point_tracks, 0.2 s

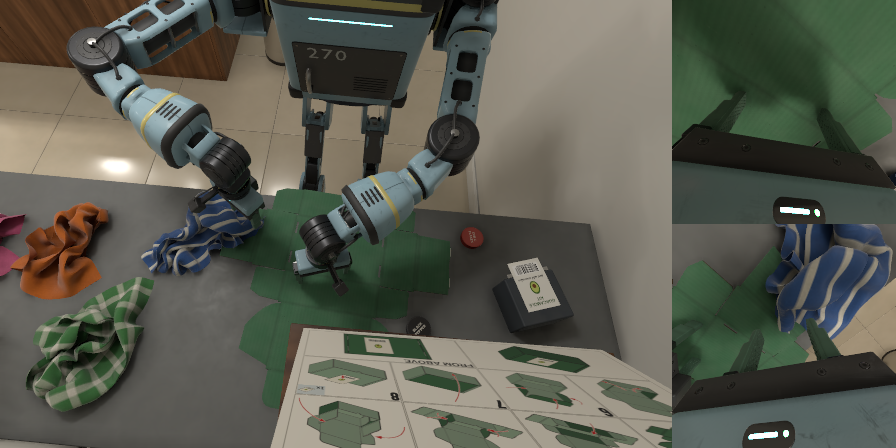R -211 -23 897, -4 43 90, -76 -60 26, 60. L -32 119 923, -3 44 90, -97 19 -13, 100. Base. Camera 896, 3 -44 -90
0: (234.3, 186.5, 0.789)
1: (256.8, 223.5, 0.887)
2: (232.8, 203.1, 0.907)
10: (321.5, 254.3, 0.815)
11: (297.0, 278.0, 0.915)
12: (345.9, 267.4, 0.931)
base: (0.000, 0.000, 0.000)

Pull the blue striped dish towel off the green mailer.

0: (234.4, 187.2, 0.789)
1: (256.8, 224.0, 0.887)
2: (232.8, 203.6, 0.908)
10: (322.0, 255.4, 0.818)
11: (298.2, 279.1, 0.919)
12: (346.7, 268.0, 0.933)
